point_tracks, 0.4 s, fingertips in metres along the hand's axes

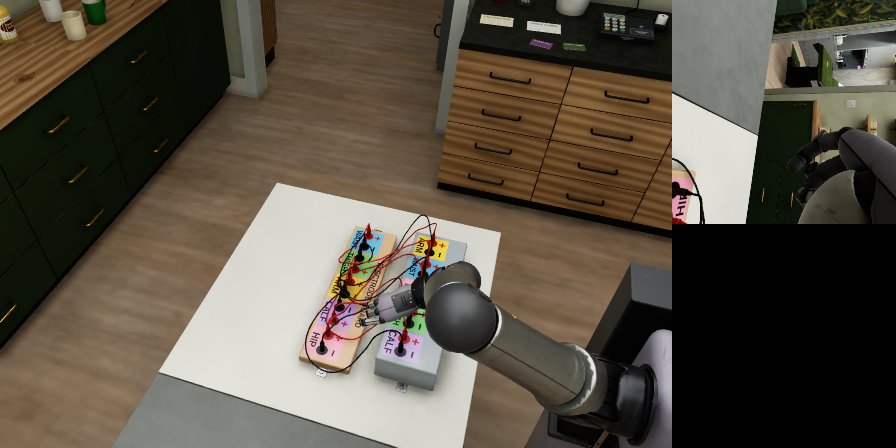R 84 184 1164, -33 27 90, -89 23 -40, 35, tips 13 7 94, 13 72 94, 6 36 62, -8 34 55. Base. Camera 1185, 1 -72 -69
0: (403.6, 306.5, 1.056)
1: (388.8, 311.2, 1.175)
2: (365.3, 319.4, 1.153)
3 thumb: (0.013, 0.007, 0.094)
4 index: (0.013, 0.072, 0.094)
5 middle: (0.006, 0.036, 0.062)
6 ring: (-0.008, 0.034, 0.055)
base: (0.000, 0.000, 0.000)

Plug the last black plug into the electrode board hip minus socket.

done
